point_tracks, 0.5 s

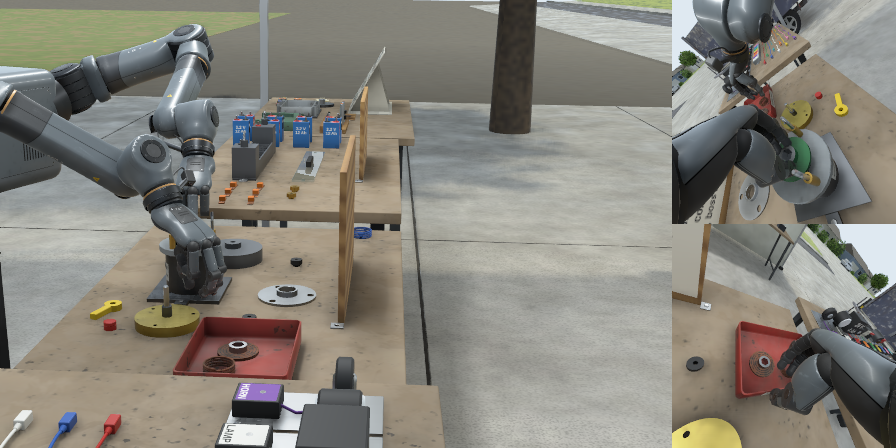R -225 99 1420, -1 96 26, 77 18 -62, 30, tips 17 23 123, 26 70 124, 6 70 124, -13 40 67. L -285 4 1679, -1 96 26, -9 -26 96, 19, tips 16 -30 123, 25 -66 125, 6 -64 124, -14 -43 56. Base. Camera 591, 1 -96 -27
0: (195.5, 212.3, 1.388)
1: (187.9, 279.7, 1.436)
2: (208.4, 286.4, 1.405)
3: (0.017, 0.023, 0.123)
4: (0.026, 0.070, 0.124)
5: (0.006, 0.070, 0.124)
6: (-0.013, 0.040, 0.067)
10: (186.2, 164.2, 1.648)
11: (188.9, 222.3, 1.698)
12: (187.4, 227.6, 1.661)
13: (0.016, -0.030, 0.123)
14: (0.025, -0.066, 0.125)
15: (0.006, -0.064, 0.124)
16: (-0.014, -0.043, 0.056)
base: (0.000, 0.000, 0.000)

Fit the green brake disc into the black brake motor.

4: (0.025, 0.070, 0.124)
6: (-0.013, 0.040, 0.066)
10: (186.3, 166.0, 1.649)
11: (188.8, 225.0, 1.692)
12: (187.9, 228.4, 1.668)
13: (0.019, -0.048, 0.117)
14: (0.024, -0.055, 0.122)
15: (0.006, -0.057, 0.122)
16: (-0.013, -0.042, 0.056)
